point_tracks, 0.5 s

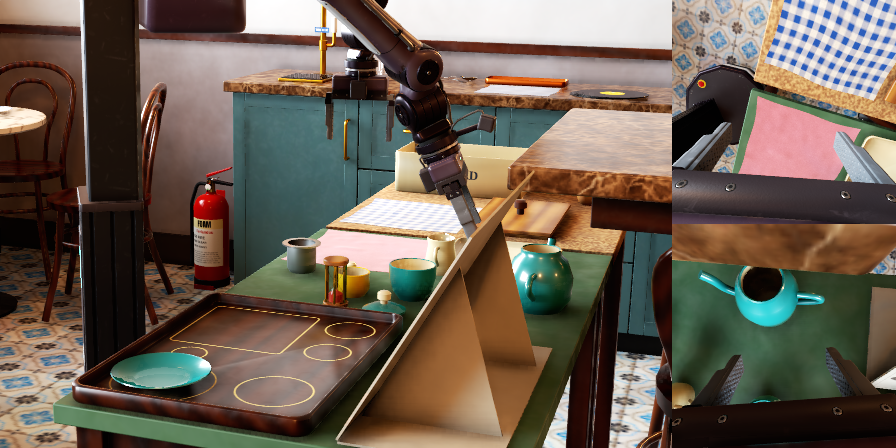R 219 0 1801, 41 90 16, -14 23 -96, 88. L 48 -184 2300, -2 97 23, 99 5 -12, 110. Base. Camera 557, 1 -97 -23
0: (442.0, 155.5, 1.782)
1: (472.1, 215.6, 1.853)
2: (470.6, 231.4, 1.749)
10: (359.7, 74.6, 2.272)
11: (390.0, 134.4, 2.293)
12: (327.0, 132.2, 2.308)
base: (0.000, 0.000, 0.000)

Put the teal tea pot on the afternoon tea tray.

0: (458.0, 165.8, 1.817)
1: (506.2, 219.0, 1.868)
2: (495.1, 233.6, 1.767)
10: (359.8, 74.7, 2.273)
11: (390.1, 134.4, 2.293)
12: (327.2, 132.2, 2.308)
